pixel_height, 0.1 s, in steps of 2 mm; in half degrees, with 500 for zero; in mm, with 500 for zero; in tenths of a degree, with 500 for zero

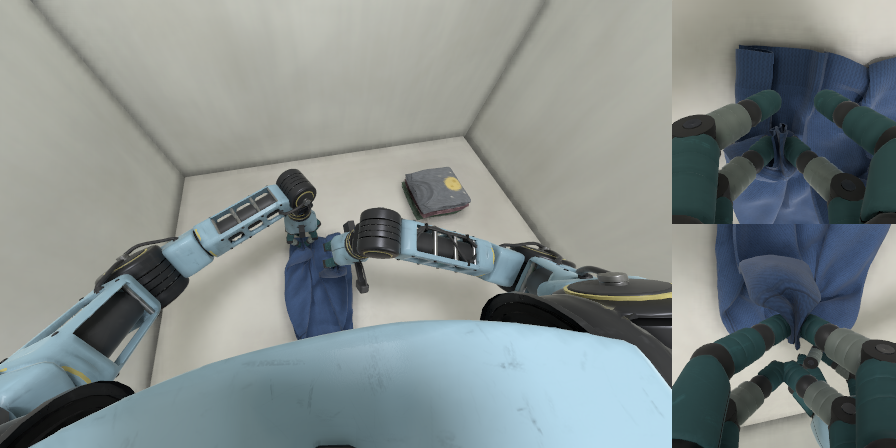R 4 523 210, -29 93 21, -94 -23 -26, 0, tips 18 -1 131, 19 15 131, -19 4 131, -19 -5 132. L -99 602 297, -6 100 -3, 98 7 19, 20, tips 19 27 131, 19 -10 131, -19 -11 133, -19 5 132. Base. Camera 1479, 0 87 50, 100 0 0

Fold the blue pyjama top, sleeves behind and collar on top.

R337254478500500500500t500531475i500454464m500458460r500543460 L302232446510500495499t500500500i500501500m500548459r500455457 B500500500
